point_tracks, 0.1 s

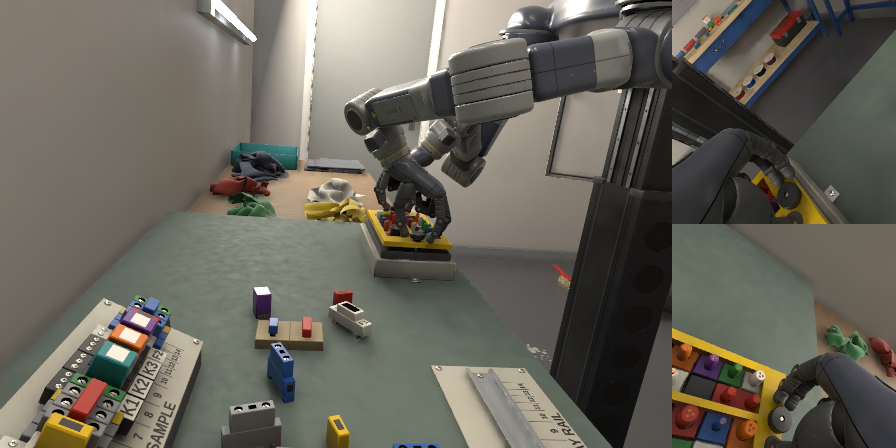R 138 -41 1061, -8 96 27, -98 -13 18, 32, tips 13 24 124, 24 70 125, 6 71 125, -10 40 61, -21 40 54. L 150 16 870, -8 96 28, -98 -13 18, 31, tips 13 -24 124, 24 -71 126, 6 -70 125, -10 -41 62, -21 -39 55. Base. Camera 1179, 8 -96 -28
0: (402.7, 151.2, 1.028)
1: (408.0, 206.2, 1.057)
2: (384.9, 203.3, 1.066)
3: (0.013, 0.024, 0.124)
4: (0.024, 0.070, 0.125)
5: (0.006, 0.071, 0.125)
6: (-0.010, 0.040, 0.061)
7: (-0.021, 0.040, 0.054)
10: (425.2, 167.1, 0.837)
11: (402.6, 229.9, 0.875)
12: (430.7, 233.7, 0.866)
13: (0.013, -0.024, 0.124)
14: (0.024, -0.071, 0.126)
15: (0.006, -0.070, 0.125)
16: (-0.010, -0.041, 0.062)
17: (-0.021, -0.039, 0.055)
base: (0.000, 0.000, 0.000)

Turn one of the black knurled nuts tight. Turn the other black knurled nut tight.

0: (402.6, 150.0, 1.028)
1: (408.9, 205.1, 1.056)
2: (383.9, 202.0, 1.066)
3: (0.015, 0.020, 0.124)
4: (0.024, 0.074, 0.125)
5: (0.006, 0.075, 0.125)
6: (-0.010, 0.041, 0.065)
7: (-0.021, 0.039, 0.059)
10: (425.1, 165.6, 0.837)
11: (401.3, 228.3, 0.875)
12: (432.0, 232.4, 0.865)
13: (0.015, -0.019, 0.125)
14: (0.024, -0.074, 0.126)
15: (0.006, -0.074, 0.125)
16: (-0.010, -0.041, 0.064)
17: (-0.021, -0.038, 0.058)
